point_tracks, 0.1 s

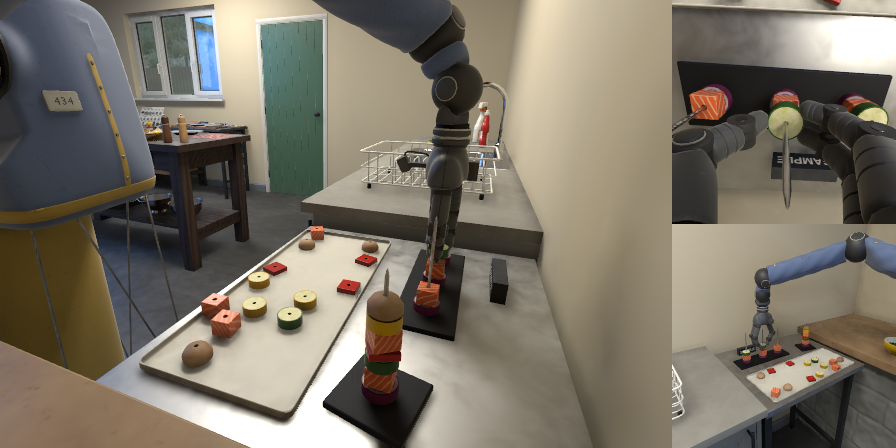R 188 35 639, -1 94 34, 37 -31 87, 30, tips 0 -27 176, 15 25 178, -15 25 178. Camera 340, 1 -94 -34
0: (445.0, 177.7, 0.598)
1: (435.6, 247.1, 0.618)
2: (438.7, 237.4, 0.661)
3: (0.000, -0.027, 0.176)
4: (0.015, 0.025, 0.178)
5: (-0.015, 0.025, 0.178)

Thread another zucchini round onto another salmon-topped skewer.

0: (443.8, 186.1, 0.602)
1: (435.2, 253.2, 0.628)
2: (437.4, 246.0, 0.659)
3: (0.000, -0.023, 0.176)
4: (0.015, 0.021, 0.177)
5: (-0.015, 0.021, 0.177)
